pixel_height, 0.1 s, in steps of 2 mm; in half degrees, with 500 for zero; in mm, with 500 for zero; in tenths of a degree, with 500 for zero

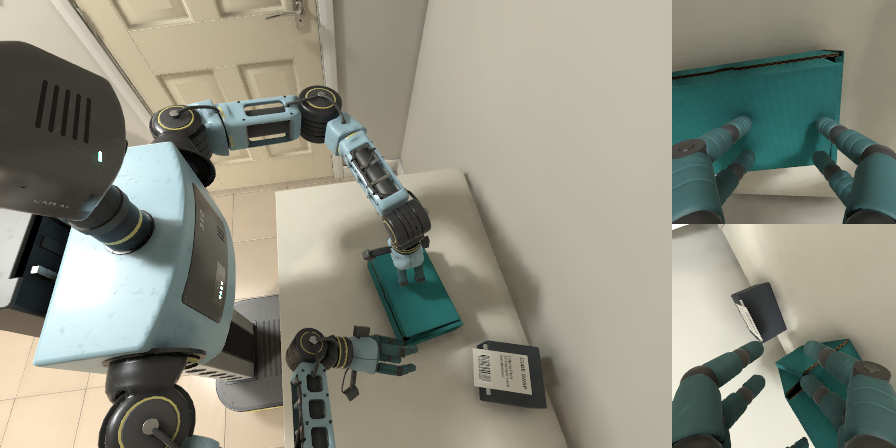R 103 766 91, 89 45 2, -42 82 39, 36, tips 18 -26 131, 19 26 131, -19 24 130, -19 -27 131. L 125 745 291, 12 99 3, -18 0 98, 57, tips 18 37 131, 19 -37 131, -19 -36 131, -19 36 131. Base. Camera 1659, -5 88 48, 100 6 0

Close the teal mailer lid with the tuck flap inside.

R438360444463500484501i500500500m500502501r500500500 L402266448500500501501t500500500i500500500m500500500r500500500 B500500500
